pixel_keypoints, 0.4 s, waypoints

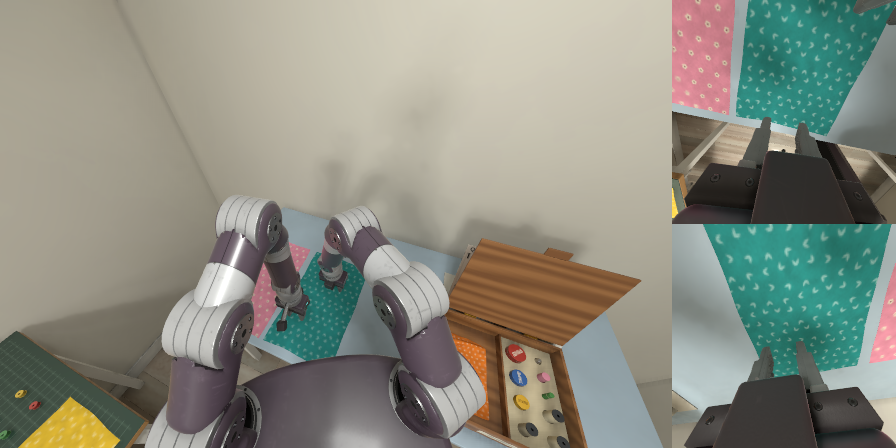R -2 244 887, 7 59 81, -92 -28 29, 34. L -136 308 771, 0 69 73, 94 24 -23, 37. Base. Camera 936, 0 -69 -72

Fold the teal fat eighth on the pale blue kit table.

R502573507509604487497587509 L451591556464614561449617538 B500500500
